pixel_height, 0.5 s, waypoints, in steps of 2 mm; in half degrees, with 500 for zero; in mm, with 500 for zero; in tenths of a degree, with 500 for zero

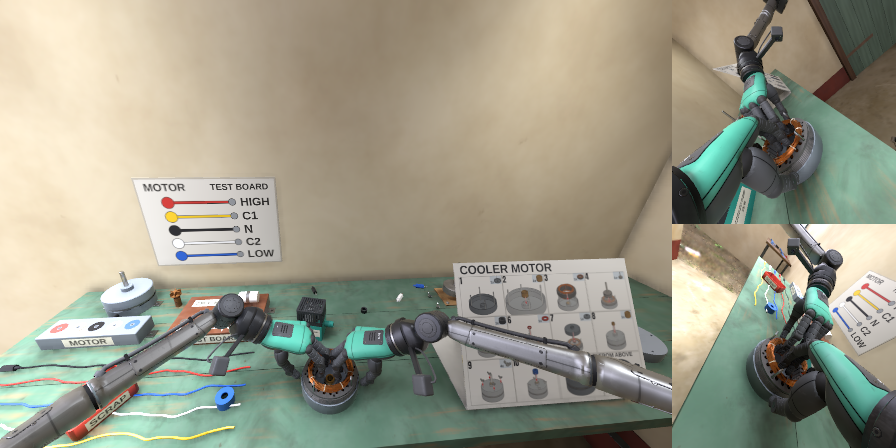R 39 501 364, -19 98 10, -95 -21 21, 40, tips 16 19 124, 24 74 125, 6 74 125, -10 40 66, -21 39 59. L -57 495 370, 29 96 4, -96 29 1, 41, tips 15 -19 124, 23 -75 125, 6 -74 126, -10 -40 66, -21 -39 59. Base. Camera 1366, 0 37 93, 100 -1 0

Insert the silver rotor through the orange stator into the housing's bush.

R373339490500500500501t500500500i500500500m500500500l500500500 L286335486500500500501t500501500i500499500m500499499r500500500l500500500 B500500500
